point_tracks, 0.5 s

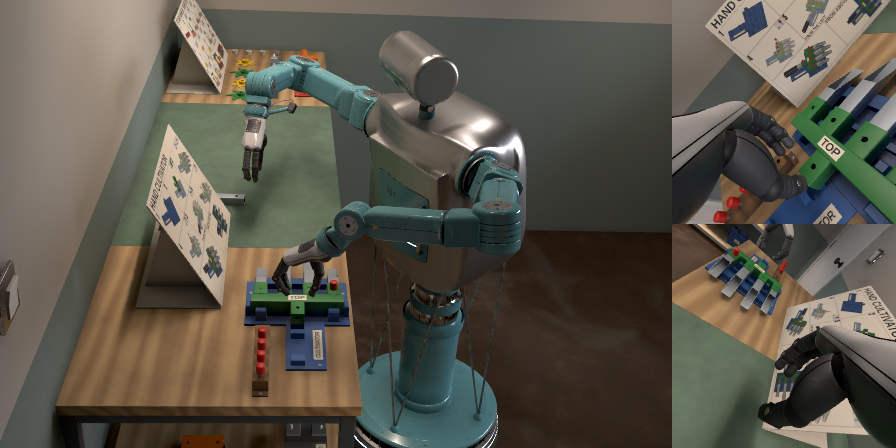R -209 -136 2179, -5 86 50, -20 49 -85, 47, tips 15 15 125, 24 78 126, 6 78 126. L -78 140 1800, -6 86 51, 99 12 -8, 37, tips 15 -21 124, 24 -73 125, 7 -73 125. Base. Camera 1137, 5 -86 -50
0: (254.4, 127.7, 2.118)
1: (257.8, 164.8, 2.207)
2: (250.6, 176.0, 2.150)
3: (0.015, 0.015, 0.125)
4: (0.024, 0.078, 0.126)
5: (0.006, 0.078, 0.126)
10: (301.1, 241.0, 1.738)
11: (311.9, 290.1, 1.797)
12: (285.6, 286.7, 1.802)
13: (0.015, -0.021, 0.124)
14: (0.024, -0.073, 0.125)
15: (0.007, -0.073, 0.125)
base: (0.000, 0.000, 0.000)

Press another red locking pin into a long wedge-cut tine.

0: (254.4, 127.7, 2.118)
1: (257.8, 164.8, 2.207)
2: (250.7, 176.0, 2.150)
3: (0.015, 0.016, 0.125)
10: (263.9, 266.4, 1.676)
11: (277.2, 315.3, 1.738)
12: (249.3, 314.7, 1.734)
13: (0.015, -0.020, 0.125)
